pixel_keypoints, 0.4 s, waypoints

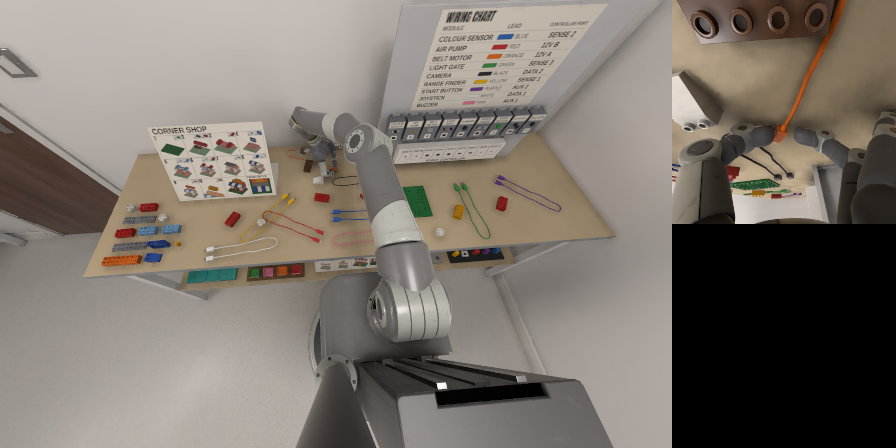R -9 -263 1068, 43 47 77, 25 -88 40, 23, tips 0 -24 157, 30 123 158, 0 22 160, -30 125 157. Base. Head -4 62. Camera 824, 0 -47 -88

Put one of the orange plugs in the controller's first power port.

R485389502496421504498413499t500505501i500502498m500492500r500500500 E501500
